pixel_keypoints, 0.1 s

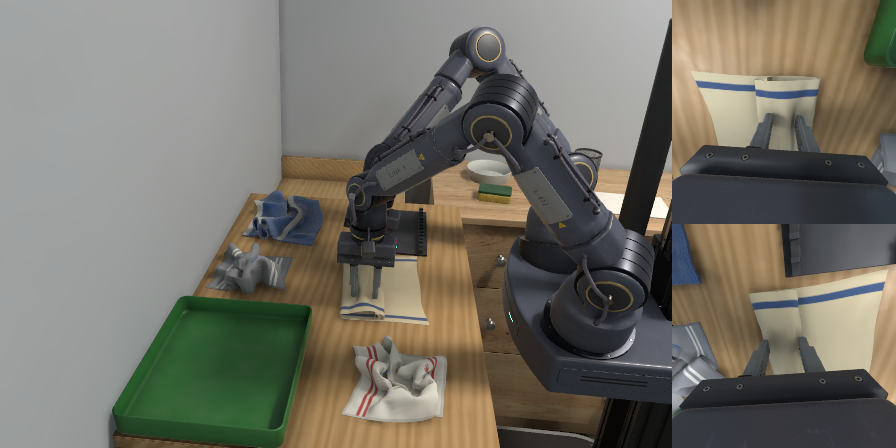R 57 72 1333, -20 86 47, 97 24 -3, 42. L 58 135 1225, -2 89 45, -99 -8 11, 32. Base. Camera 706, 2 -89 -46

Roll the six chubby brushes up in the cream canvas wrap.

R531475500511544501539551499 L530520500 B500500500
